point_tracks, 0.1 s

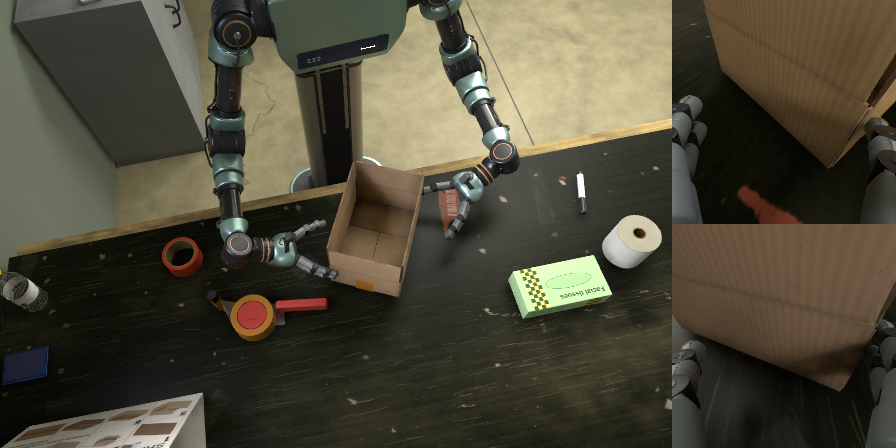R -25 64 1378, 92 -1 38, 20 86 -47, 126, tips 0 -75 145, 12 77 145, -12 74 146. L 260 -27 1409, -77 62 14, -52 -74 42, 126, tips 0 76 145, 12 -74 147, -12 -74 147. Base. Camera 1318, -5 -47 -88
0: (281.0, 248.5, 1.332)
1: (320.0, 223.3, 1.413)
2: (330.8, 272.6, 1.344)
3: (0.000, -0.075, 0.145)
4: (0.012, 0.077, 0.145)
5: (-0.012, 0.074, 0.146)
10: (468.7, 184.3, 1.392)
11: (416.4, 193.1, 1.440)
12: (449.3, 233.2, 1.378)
13: (0.000, 0.076, 0.145)
14: (0.012, -0.074, 0.147)
15: (-0.012, -0.074, 0.147)
base: (0.000, 0.000, 0.000)

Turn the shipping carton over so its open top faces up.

0: (275.7, 237.1, 1.350)
1: (316.9, 214.7, 1.426)
2: (323.6, 263.7, 1.357)
3: (0.000, -0.074, 0.146)
4: (0.012, 0.072, 0.147)
5: (-0.012, 0.074, 0.147)
10: (477.2, 191.7, 1.380)
11: (424.3, 201.2, 1.426)
12: (458.7, 241.5, 1.366)
13: (0.000, 0.074, 0.146)
14: (0.012, -0.074, 0.146)
15: (-0.012, -0.073, 0.147)
